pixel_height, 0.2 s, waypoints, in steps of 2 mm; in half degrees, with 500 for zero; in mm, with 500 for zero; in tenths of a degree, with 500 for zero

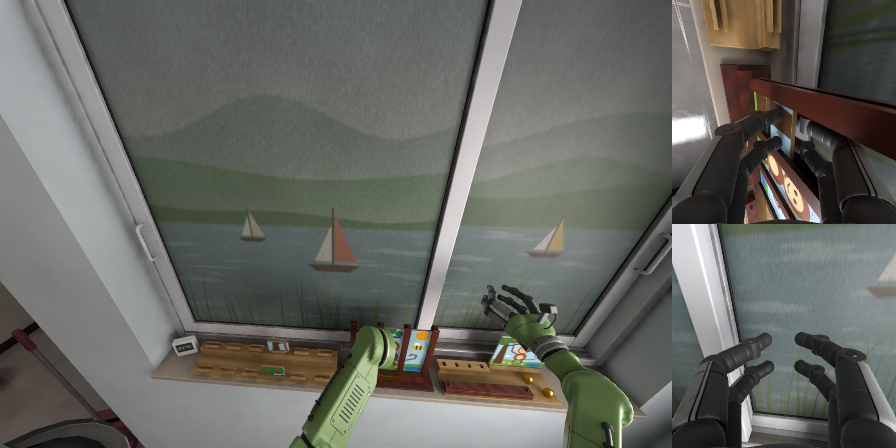R 451 460 473, -5 0 100, 100 0 5, 25, tips 19 -21 146, 18 20 146, -18 20 146, -18 -20 147. L 97 691 465, 4 84 54, 7 -54 84, 5, tips 19 12 147, 18 -9 146, -18 -9 146, -18 11 148. Base. Camera 1725, 0 45 89, 100 0 0

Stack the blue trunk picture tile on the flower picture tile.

R496293632500500500499t500500500i500500500m500500500r500500500 L365350512501500500495t500493497i500504500m500504499r500490496 B500500500
